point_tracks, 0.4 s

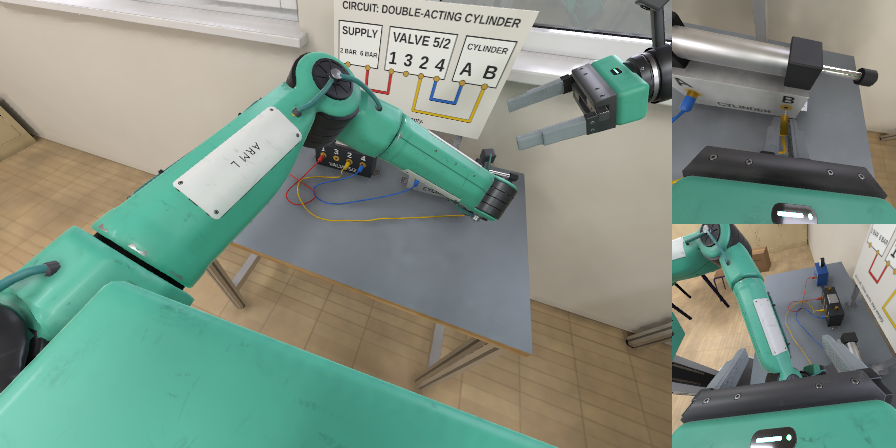R 294 -164 419, -79 18 58, 29 -73 62, 110. L 354 -70 711, 27 -9 96, 92 30 -24, 12. Base. Camera 571, 0 -62 -79
0: (628.9, 82.8, 0.349)
1: (526.6, 141.6, 0.379)
2: (514.5, 101.4, 0.459)
10: (477.3, 196.8, 0.596)
11: (472.6, 198.6, 0.707)
12: (460.5, 195.3, 0.715)
base: (0.000, 0.000, 0.000)

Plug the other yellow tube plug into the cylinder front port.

0: (628.9, 82.7, 0.349)
1: (526.6, 141.6, 0.378)
2: (514.5, 101.4, 0.459)
10: (477.3, 191.4, 0.606)
11: (470.5, 193.4, 0.719)
12: (462.9, 191.3, 0.724)
